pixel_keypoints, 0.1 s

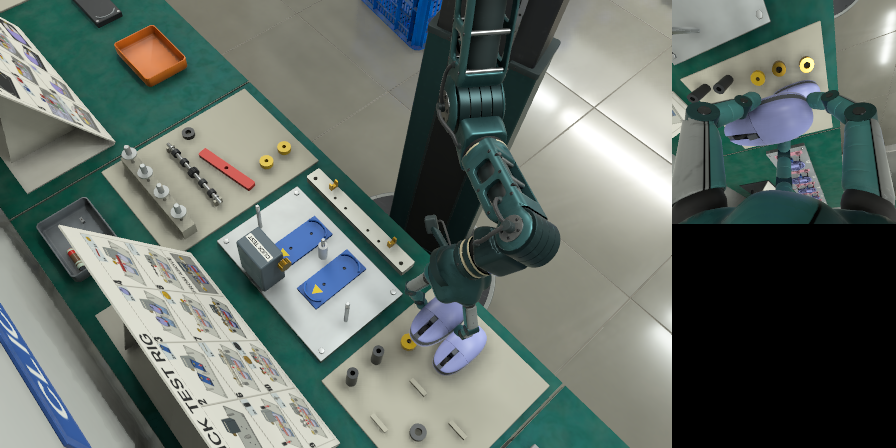R 183 135 984, 1 54 84, 99 11 -9, 63, tips 0 -39 152, 33 19 152, -36 21 152. Base. Camera 1051, 3 -50 -86

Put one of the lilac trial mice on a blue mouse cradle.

R591548521562593521602601523t500514496i483493495m520486493 B500500500
